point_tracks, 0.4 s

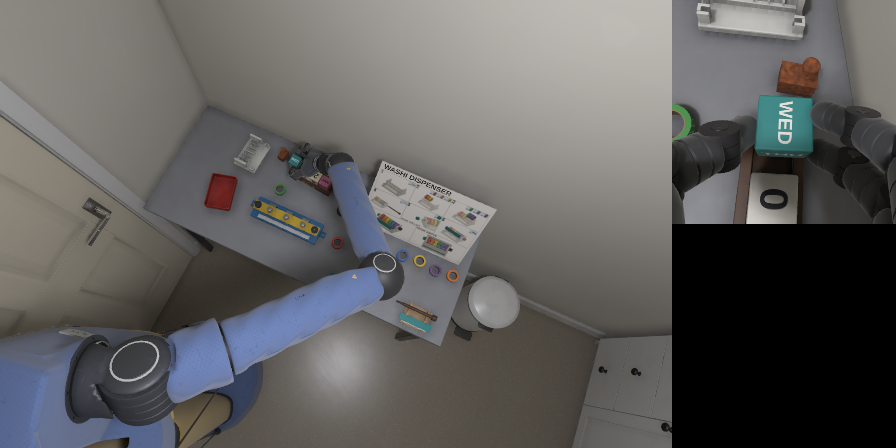R -149 -242 1635, -51 -16 85, 51 -85 14, 34, tips 0 -29 176, 15 28 178, -15 28 178. Base. Camera 1593, 3 -29 -96
0: (310.8, 161.8, 1.533)
1: (292.9, 166.5, 1.631)
2: (300.2, 154.9, 1.639)
3: (0.000, -0.029, 0.176)
4: (0.015, 0.028, 0.178)
5: (-0.015, 0.028, 0.178)
base: (0.000, 0.000, 0.000)

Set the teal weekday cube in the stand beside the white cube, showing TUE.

0: (310.9, 164.1, 1.550)
1: (294.1, 166.9, 1.648)
2: (299.5, 158.5, 1.654)
3: (0.000, -0.011, 0.170)
4: (0.015, 0.015, 0.174)
5: (-0.015, 0.015, 0.174)
